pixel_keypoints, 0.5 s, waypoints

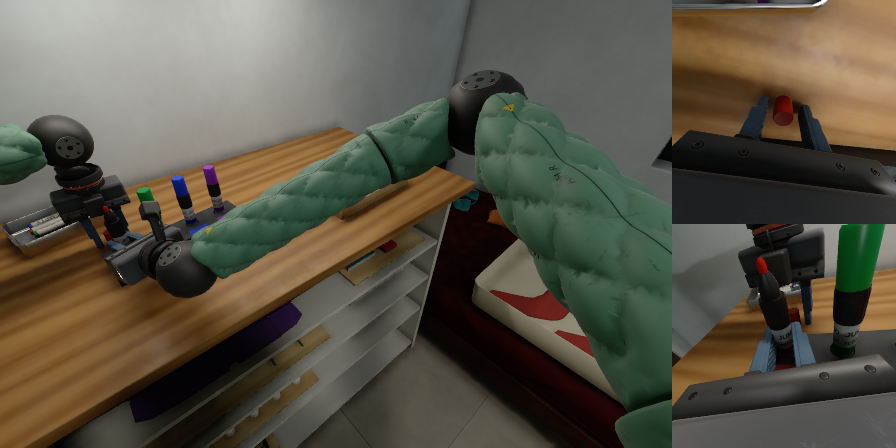R -402 34 589, -84 -17 51, 52 -51 69, 21. L -471 27 660, 0 81 59, 75 -39 53, 40. Base. Camera 437, 1 -80 -59

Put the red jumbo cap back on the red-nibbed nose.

R322547500281531512293521489 L252443500283515485272521517 B500500500
